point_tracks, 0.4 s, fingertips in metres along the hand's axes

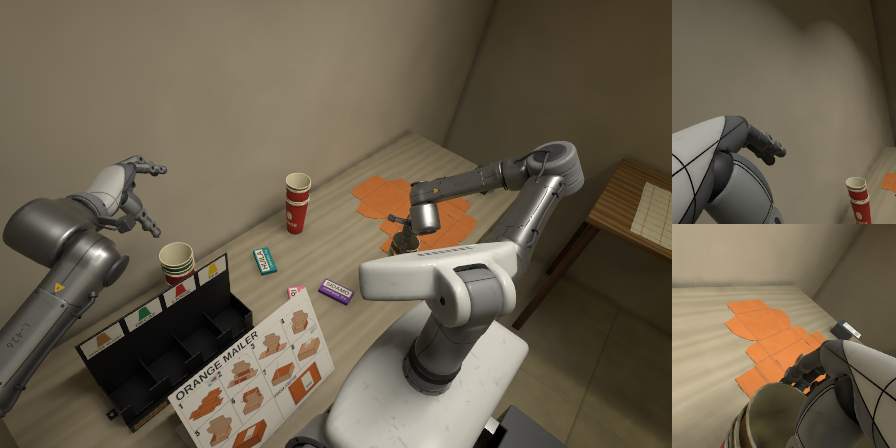R 224 55 1326, -20 69 70, 33 -62 71, 79, tips 11 4 134, 25 99 136, 6 99 135, -11 97 131. L -337 -45 764, 25 24 94, 15 95 -28, 104, tips 9 10 133, 26 -112 135, 6 -113 135, -11 -43 72. Base. Camera 1164, 12 -72 -69
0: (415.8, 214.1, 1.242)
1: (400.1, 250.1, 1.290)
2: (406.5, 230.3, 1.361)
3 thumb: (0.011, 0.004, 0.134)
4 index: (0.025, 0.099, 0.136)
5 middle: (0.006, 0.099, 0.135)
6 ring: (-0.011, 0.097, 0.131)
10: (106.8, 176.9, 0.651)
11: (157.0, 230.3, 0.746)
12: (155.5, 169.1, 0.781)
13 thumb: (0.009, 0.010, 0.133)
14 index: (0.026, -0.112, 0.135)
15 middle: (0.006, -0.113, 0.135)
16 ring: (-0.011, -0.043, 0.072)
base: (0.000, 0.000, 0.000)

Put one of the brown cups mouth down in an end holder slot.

0: (418.9, 204.4, 1.215)
1: (403.3, 239.9, 1.269)
2: (408.7, 223.3, 1.328)
3 thumb: (0.010, 0.010, 0.134)
4 index: (0.024, 0.096, 0.135)
5 middle: (0.006, 0.097, 0.135)
6 ring: (-0.011, 0.096, 0.131)
10: (106.4, 177.2, 0.650)
11: (156.7, 230.6, 0.745)
12: (155.2, 169.3, 0.780)
16 ring: (-0.011, -0.044, 0.072)
